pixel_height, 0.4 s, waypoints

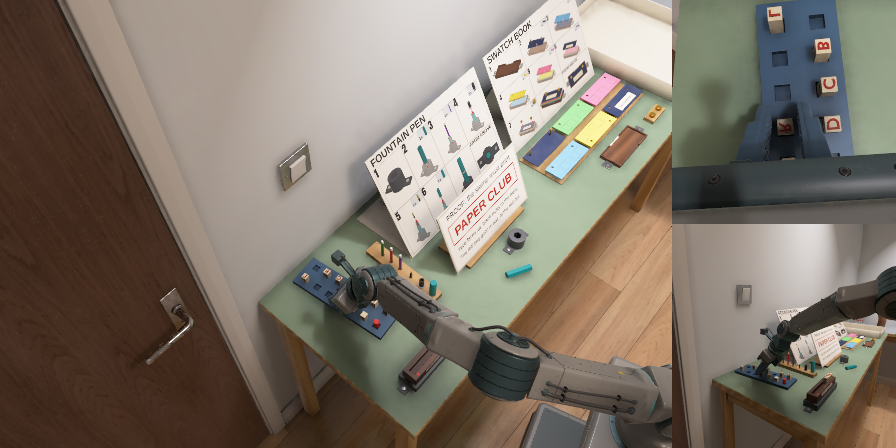R -91 1350 751, -45 83 34, 61 1 79, 23. Base. Camera 1389, -6 81 58, 100 7 0

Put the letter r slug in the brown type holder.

R337295035500500500500
